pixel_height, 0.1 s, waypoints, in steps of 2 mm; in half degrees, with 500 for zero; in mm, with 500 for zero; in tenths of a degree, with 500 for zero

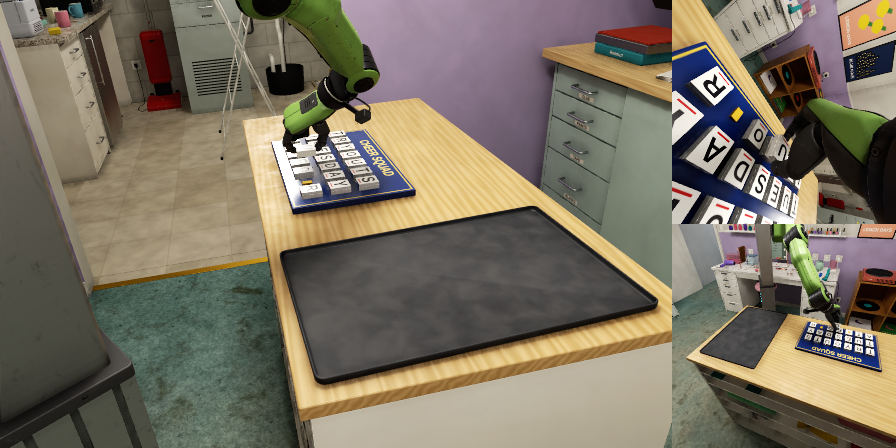R -90 396 1066, -6 84 54, -99 1 -13, 21, tips 15 22 124, 15 72 125, 7 44 63, -10 42 56. Base. Camera 1344, -3 48 88, 100 7 0

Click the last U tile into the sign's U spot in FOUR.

R304159474488482510485t501517496i502483496m500500500r500500500 B500500500
